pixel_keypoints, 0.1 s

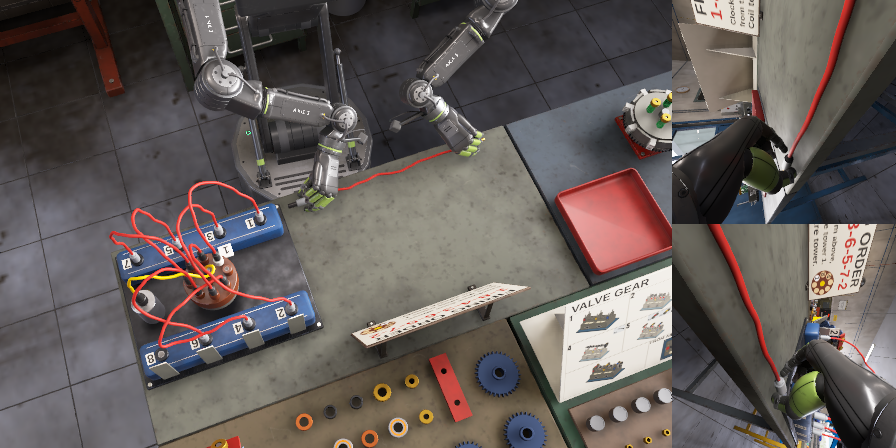R -75 -57 1600, -67 51 53, 35 85 -38, 15, tips 13 26 124, 15 67 126, 6 44 75, -10 40 66, -22 39 59. L 346 -207 1664, 66 4 75, -37 -85 37, 13, tips 14 -27 124, 15 -67 125, 7 -43 74, -10 -40 66, -22 -39 60. Base. Camera 1458, 0 -40 -92

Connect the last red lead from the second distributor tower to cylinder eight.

R501425503467458502470473504t502502500i501498500m500500500r500500500l501500500 L609370502630374502635385504t502498500i501502500m500500499l500500500
